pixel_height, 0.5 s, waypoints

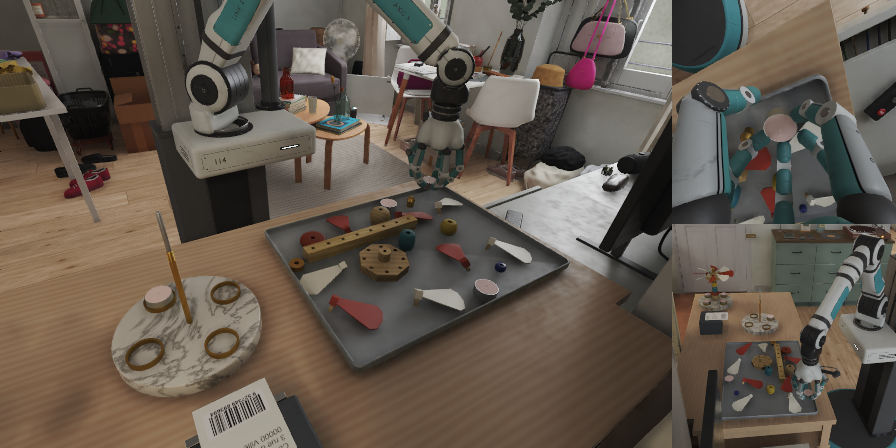R 240 375 762, 0 100 0, 67 0 -74, 52, tips 0 -53 147, 24 -8 147, 14 20 146, -14 20 147, -24 -7 147. Base. Camera 431, 2 56 83, 100 -3 0

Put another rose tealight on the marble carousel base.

R431174069500502500494t500505500i499500500m498498501r502498500l501499500
